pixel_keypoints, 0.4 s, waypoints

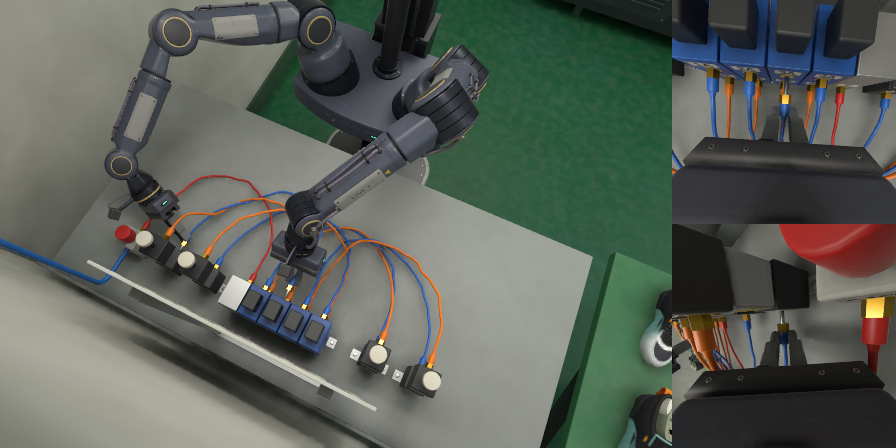R -385 29 1071, 47 75 47, -66 -6 75, 13. L -96 126 979, -17 65 74, -90 -41 14, 13. Base. Camera 1060, 0 -35 -94

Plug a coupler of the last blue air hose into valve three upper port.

R316462499350518494343516503 L463533500453577499461583501 B500500500
